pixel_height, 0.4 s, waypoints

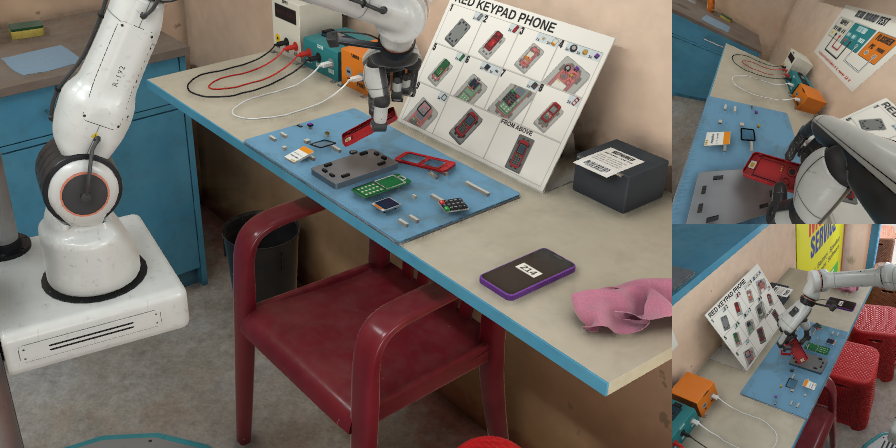R 64 703 1630, -5 100 -1, -3 1 100, 25, tips 24 35 155, 24 99 156, 9 64 89, -15 60 80, -31 59 72. Base. Camera 791, -1 49 87, 100 2 0

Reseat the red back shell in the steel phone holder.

R379116097499526481484t500505498i500495499m500500500r500500500l501499500 B500500500
